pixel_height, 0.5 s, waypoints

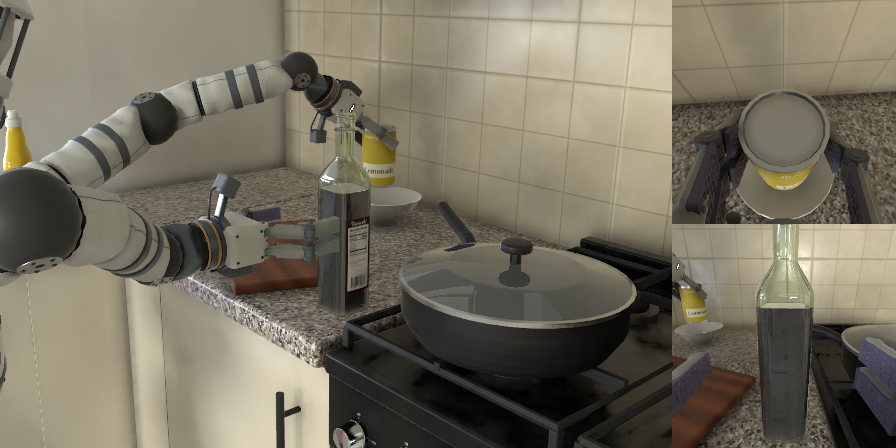R -38 304 1032, 77 0 64, 64 0 -77, 120. L 86 277 1522, 65 60 46, 58 0 -82, 62. Camera 449, 0 28 96, 100 -1 0

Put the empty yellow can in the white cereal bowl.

R309221145500500500500 L380150148500500500497
